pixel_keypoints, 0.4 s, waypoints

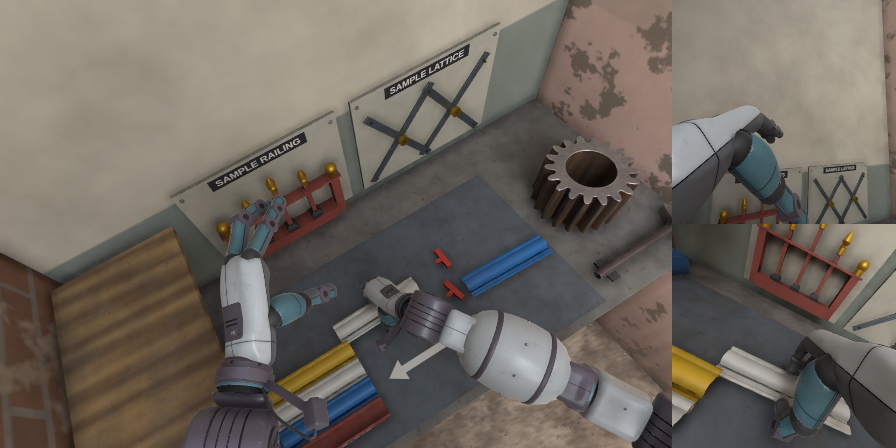R 106 223 1033, 2 53 84, -48 -74 48, 29, tips 23 24 135, 24 92 135, 9 55 83. L -50 37 564, 46 -41 79, 52 84 14, 119, tips 21 14 152, 30 -130 154, 6 -130 154. Camera 1017, -16 -50 -85

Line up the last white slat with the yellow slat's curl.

R535611497535646501528629494t500503499i501496499m500500500 L409609500t500500500i500500500m500500500
